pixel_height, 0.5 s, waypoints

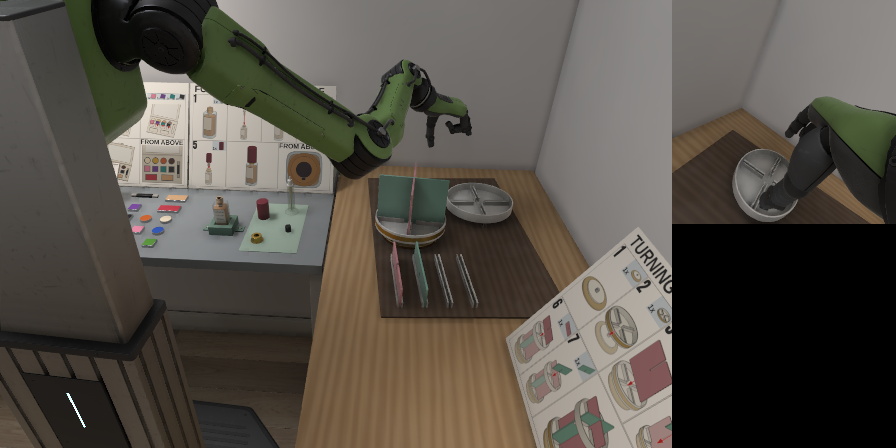R 279 460 1079, 22 96 19, 96 -25 15, 55, tips 15 -1 125, 15 94 126, 6 43 75, -10 40 66. Base. Camera 670, 0 55 83, 100 0 0

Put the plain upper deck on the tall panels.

R464151173487522525499i500500500m500500500r500500500
